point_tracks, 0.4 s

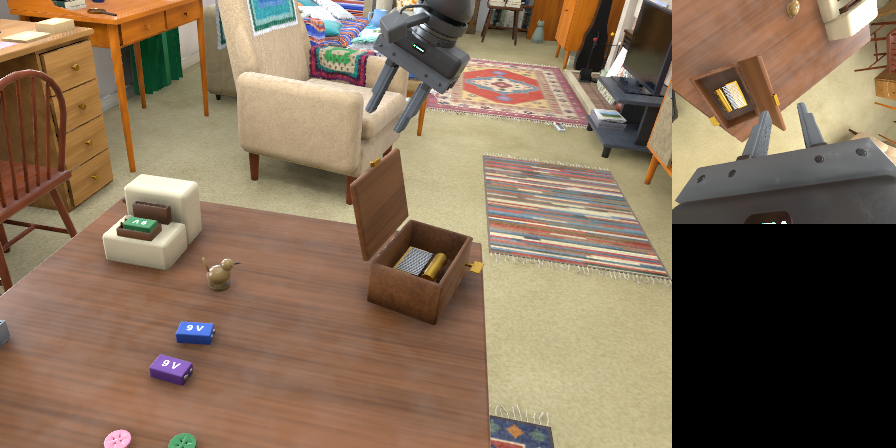R 73 -155 761, -39 69 60, -79 -59 17, 38. Camera 511, 5 -87 -50
0: (429.8, 34.8, 0.689)
1: (403.8, 124.1, 0.756)
2: (370.2, 100.7, 0.766)

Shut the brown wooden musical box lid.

0: (419.9, 61.4, 0.715)
1: (395.9, 145.8, 0.781)
2: (363.4, 123.0, 0.791)
